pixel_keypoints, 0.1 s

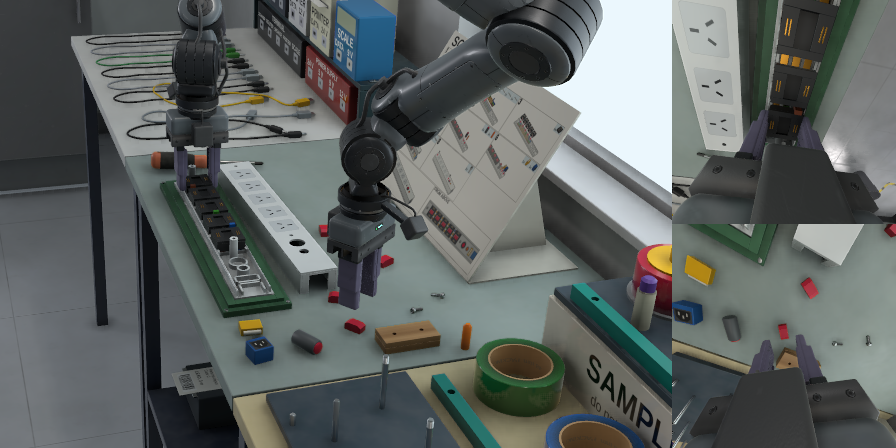R 30 92 1453, -5 89 44, 55 -35 76, 34. L -235 -75 1804, -6 89 45, -94 10 -33, 43. Base. Camera 786, 5 -90 -44

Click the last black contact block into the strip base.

R526481500 L361334501340435499382430501 B500500500
